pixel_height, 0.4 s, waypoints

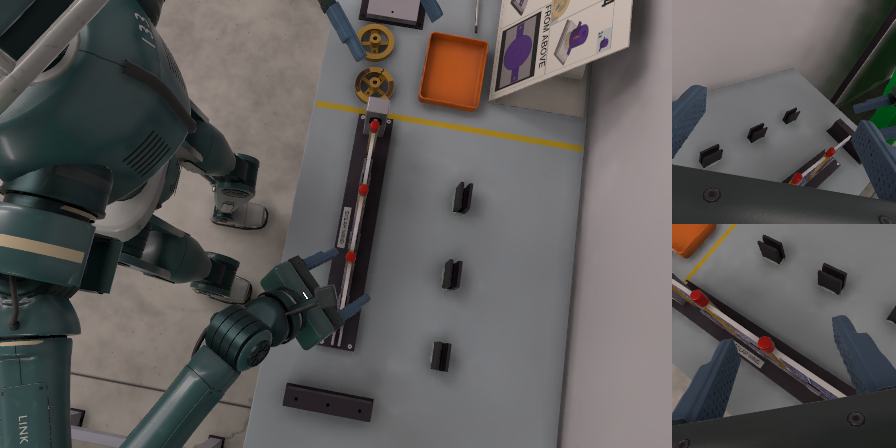R 15 819 101, 61 68 42, 57 0 -82, 70. L 79 660 402, 49 29 -82, -83 -11 -54, 110. Base. Camera 1070, 0 98 22, 100 0 0

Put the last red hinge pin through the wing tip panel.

R344286268500500500500 L396029410 B500500500
